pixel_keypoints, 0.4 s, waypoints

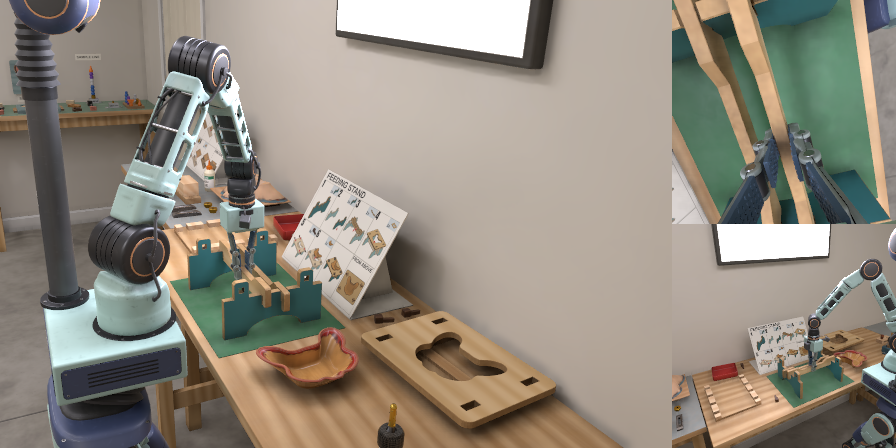R -234 121 1572, -4 93 36, -88 14 -45, 14. Base. Camera 768, 4 -94 -35

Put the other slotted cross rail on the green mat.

R406516505410580503403581507 B500500500
